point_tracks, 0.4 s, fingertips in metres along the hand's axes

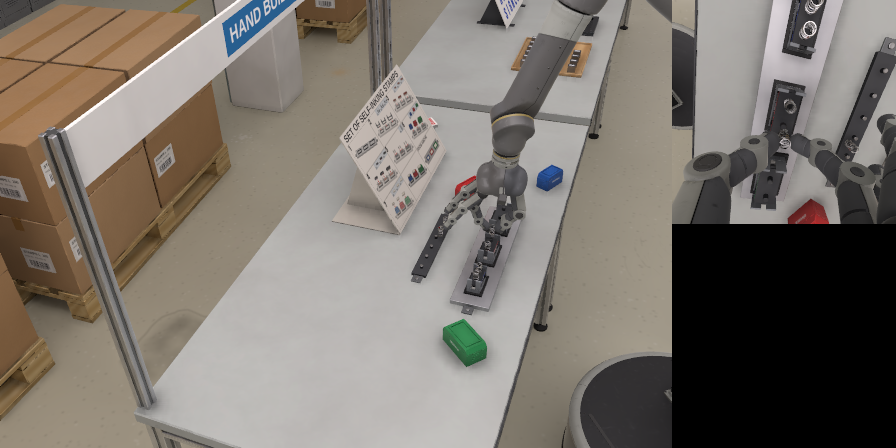R 373 -1 1728, -1 78 63, -97 -15 17, 10, tips 0 -17 176, 30 105 171, 0 16 178, -30 108 169. Base. Camera 2028, -7 -79 -60
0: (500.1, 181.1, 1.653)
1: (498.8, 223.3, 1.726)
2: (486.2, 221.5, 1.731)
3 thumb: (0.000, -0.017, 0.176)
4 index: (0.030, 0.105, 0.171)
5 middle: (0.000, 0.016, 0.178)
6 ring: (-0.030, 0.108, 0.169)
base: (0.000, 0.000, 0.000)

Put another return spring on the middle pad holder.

0: (499.4, 182.2, 1.655)
1: (496.3, 224.0, 1.728)
2: (487.8, 222.8, 1.732)
3 thumb: (0.000, -0.013, 0.174)
4 index: (0.030, 0.106, 0.170)
5 middle: (0.000, 0.010, 0.175)
6 ring: (-0.030, 0.105, 0.171)
